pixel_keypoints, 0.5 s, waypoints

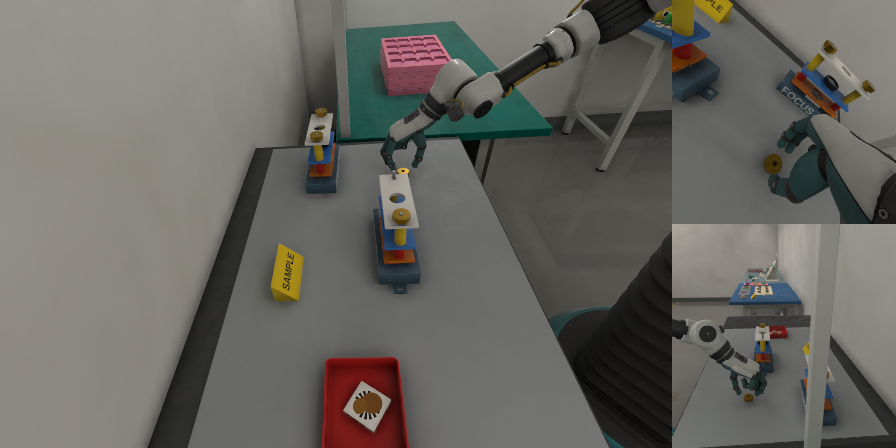R 172 -153 896, 8 74 67, -100 4 7, 39, tips 15 20 124, 24 74 125, 6 74 125, -10 41 66, -21 39 60. Base. Camera 538, -7 -74 -67

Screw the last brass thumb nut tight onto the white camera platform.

R569354515576417515556419513t500505500i500494500m500495500l500499499 B500500500
